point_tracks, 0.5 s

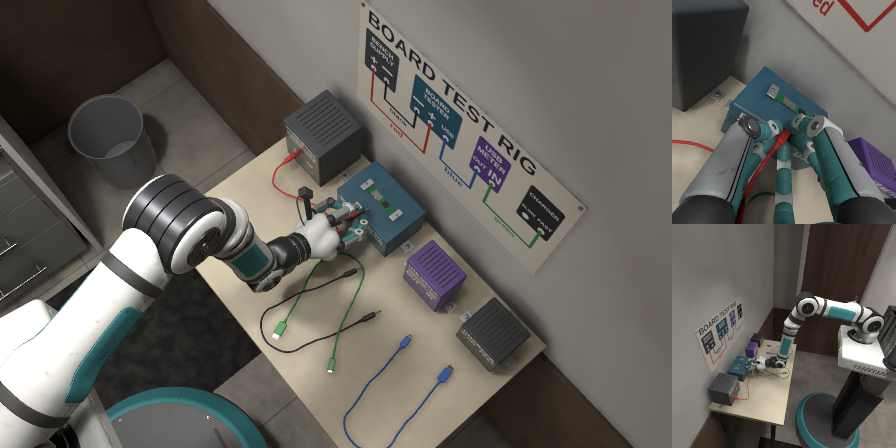R 39 -16 1394, 71 -39 59, 52 86 -6, 15, tips 0 -16 147, 17 -6 148, 10 12 147, -9 11 147, -14 -5 147. Base. Camera 1369, -1 -39 -92
0: (311.2, 238.7, 1.323)
1: (349.8, 207.9, 1.395)
2: (358.6, 222.4, 1.393)
3: (0.000, -0.016, 0.147)
4: (0.017, -0.006, 0.148)
5: (0.010, 0.012, 0.147)
6: (-0.009, 0.011, 0.147)
7: (-0.014, -0.005, 0.147)
base: (0.000, 0.000, 0.000)

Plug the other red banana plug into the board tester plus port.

0: (311.6, 239.1, 1.324)
1: (351.8, 211.6, 1.396)
2: (356.9, 220.0, 1.395)
3: (0.000, -0.007, 0.143)
4: (0.003, -0.001, 0.140)
5: (0.002, 0.003, 0.141)
6: (-0.001, 0.002, 0.141)
7: (-0.003, -0.001, 0.141)
